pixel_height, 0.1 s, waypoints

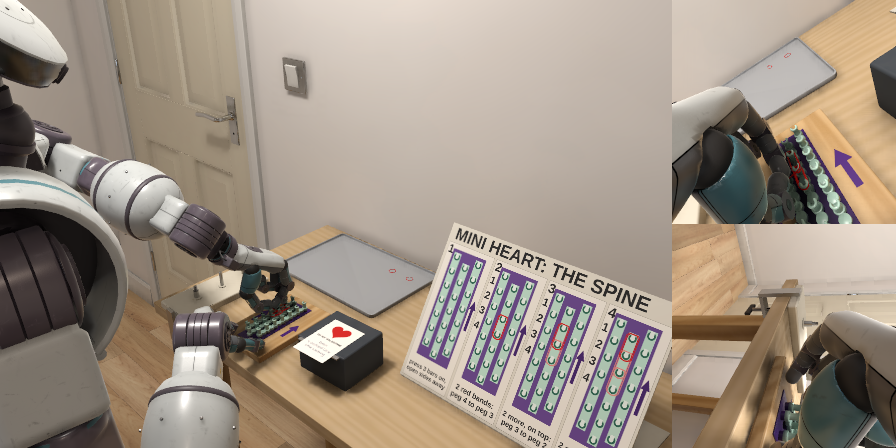R -227 803 1148, 52 62 59, -71 -7 70, 43, tips 13 15 151, 21 103 153, 8 55 93. L -173 790 1235, 7 100 -1, -74 5 -67, 0, tips 23 -51 132, 29 -64 135, 9 -56 79. Camera 832, -2 44 90, 100 5 0

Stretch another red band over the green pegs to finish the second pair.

R242343014497499501498t511499501i505495501m500500500 L272308042500500500501t504484491i503516489m500500501
